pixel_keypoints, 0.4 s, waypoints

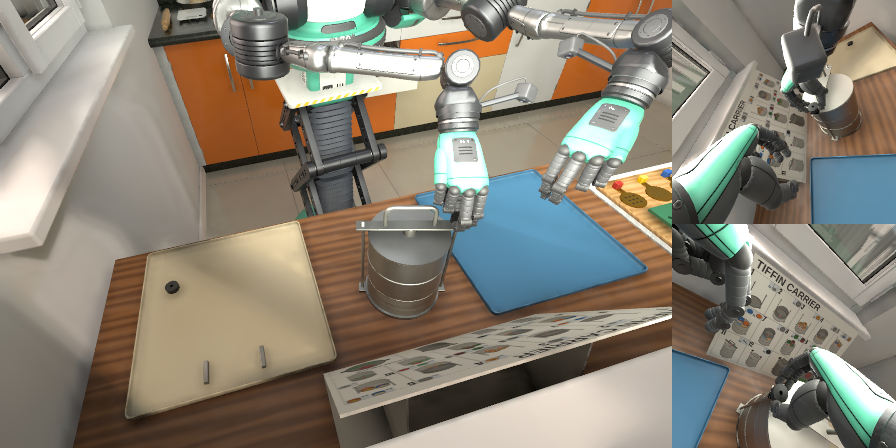R 207 -14 592, 4 71 70, 0 70 -71, 21, tips 15 28 124, 24 63 126, 6 63 125, -10 42 58, -22 41 52. L 355 -59 563, 4 71 70, 72 -51 48, 33, tips 15 -23 124, 24 -71 125, 6 -71 125, -10 -40 66, -21 -39 60. Base. Camera 624, -5 -71 -70

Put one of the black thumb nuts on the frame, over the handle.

R639394501618472503625499497t500497500i500503500m500503500r500499500l500500500 L756338500728431502712456498t500500500i500501500m500500500r500500499l500500500 B500500500
